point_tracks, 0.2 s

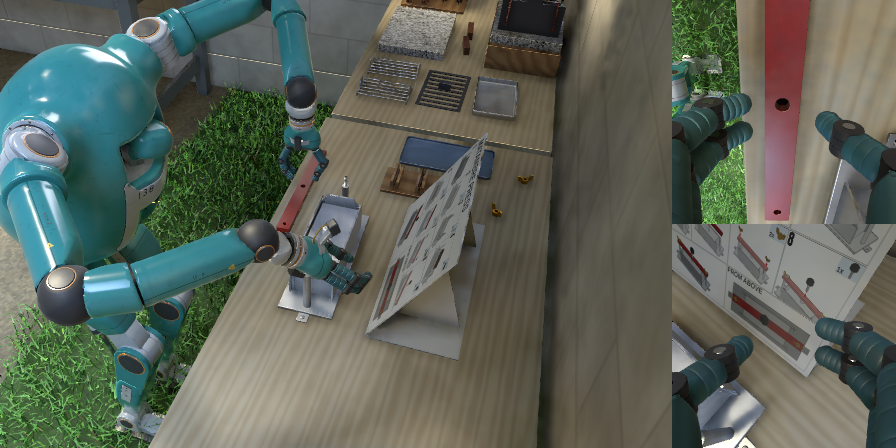R 34 84 1234, 70 24 67, 43 62 -66, 45, tips 0 -31 146, 12 30 146, -12 31 146. L -82 -127 1652, -1 74 68, 96 18 -19, 46, tips 0 32 146, 12 -31 146, -12 -31 147. Base. Camera 1066, 3 -74 -67
0: (307.0, 254.5, 1.153)
1: (345.7, 256.5, 1.256)
2: (361.0, 279.2, 1.213)
3: (0.000, -0.031, 0.146)
4: (0.012, 0.030, 0.146)
5: (-0.012, 0.031, 0.146)
10: (301.3, 133.1, 1.571)
11: (315.1, 174.7, 1.646)
12: (290.2, 170.4, 1.658)
13: (0.000, 0.032, 0.146)
14: (0.012, -0.031, 0.146)
15: (-0.012, -0.031, 0.147)
base: (0.000, 0.000, 0.000)

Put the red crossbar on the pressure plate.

0: (307.0, 254.5, 1.153)
1: (345.8, 256.5, 1.255)
2: (361.1, 279.1, 1.213)
3: (0.000, -0.032, 0.145)
4: (0.012, 0.031, 0.146)
5: (-0.012, 0.030, 0.146)
10: (300.9, 139.9, 1.584)
11: (315.1, 180.9, 1.659)
12: (290.3, 176.7, 1.672)
13: (0.000, 0.031, 0.146)
